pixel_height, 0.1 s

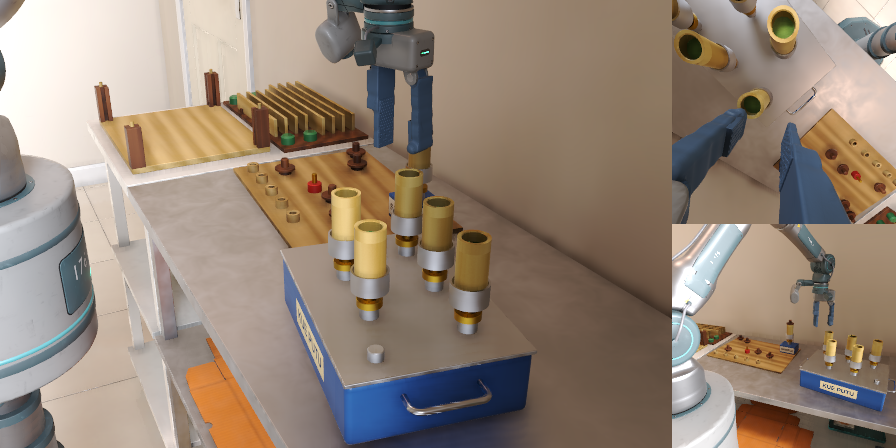R 66 329 973, 0 100 1, -72 0 69, 47. Base. Camera 572, 0 43 90, 100 1 0

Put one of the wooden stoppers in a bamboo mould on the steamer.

R372140220500500500505 B500500500
